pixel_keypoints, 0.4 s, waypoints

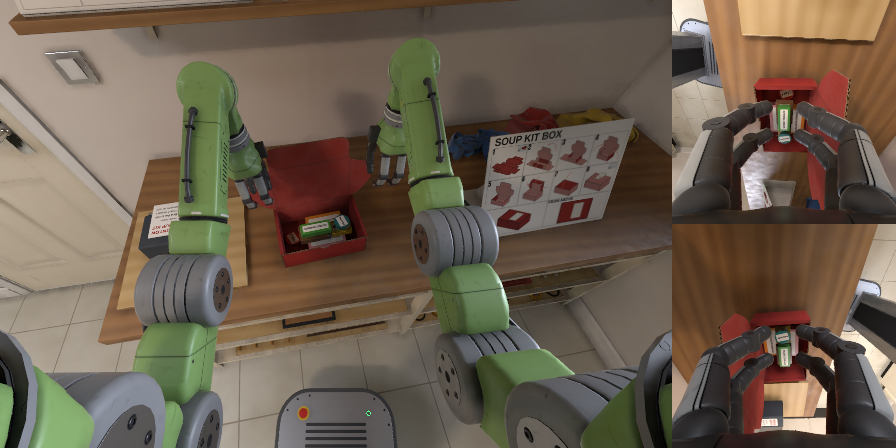R 108 -120 700, -10 60 79, 22 79 -57, 26, tips 18 -21 147, 18 21 147, -18 21 147, -18 -21 147. L -173 -68 665, 11 56 82, -22 -79 58, 26, tips 18 21 147, 18 -21 146, -18 -21 146, -18 21 146. Base. Head 0 55. Camera 741, 0 -57 -82

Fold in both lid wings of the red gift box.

R536315552523371547529391543t500500500i500500499m500501499r500500499 L392347546412400542413422538t500499500i500500500m500500500r500500500 B500500500
